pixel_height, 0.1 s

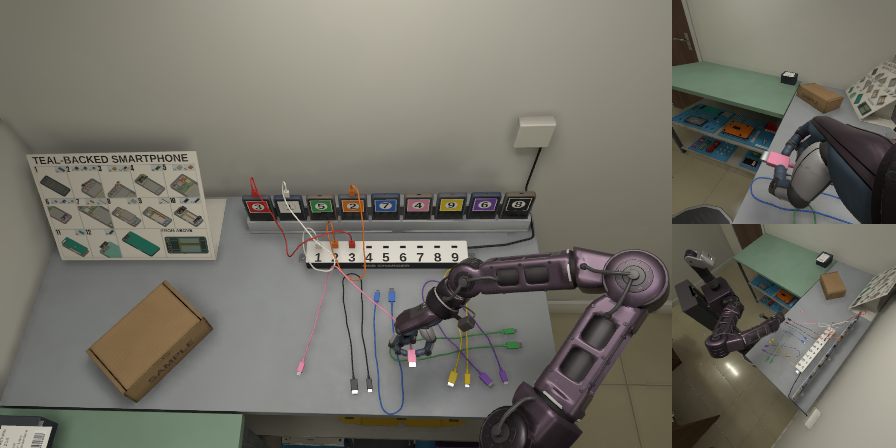R 59 1049 333, -5 84 -54, -100 0 10, 6, tips 14 26 90, 15 50 91, 5 38 52, -9 36 47, -18 35 43. Base. Camera 1240, -7 85 52, 100 8 0

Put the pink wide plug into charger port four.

R406354199497504503494t500505498i501495497m500500500r500500500l500500500 B500500500
